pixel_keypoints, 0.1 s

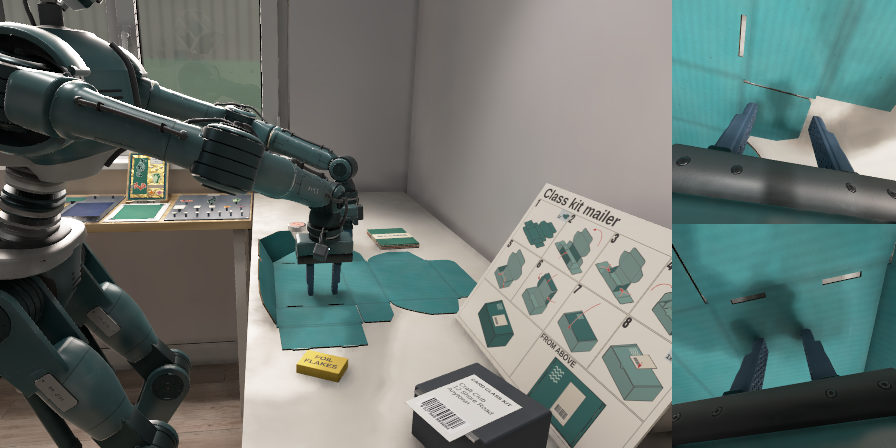R -28 134 1030, -4 90 44, -99 3 -17, 40. L 26 65 1266, 3 98 21, -15 -20 97, 60. Base. Camera 441, 2 -96 -29

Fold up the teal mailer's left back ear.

R487527503500602503469604501 L508471501506533501512545501 B500500500
